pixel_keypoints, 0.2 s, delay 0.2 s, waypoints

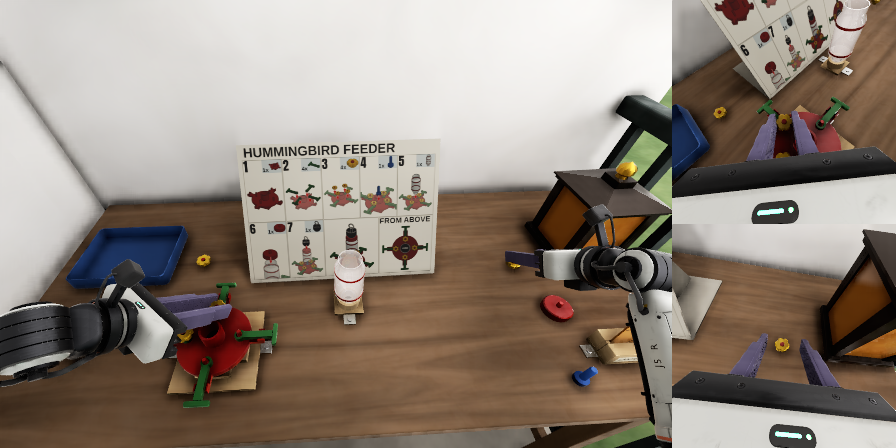R 421 70 675, -3 1 100, 100 -4 3, 61. L -220 152 565, 41 11 90, 81 41 -42, 28. Base. Head -4 44. Camera 1339, 0 -72 -69

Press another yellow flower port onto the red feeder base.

R720559548667551540694550539 L321639507392636501371611510 B500500500 E500500
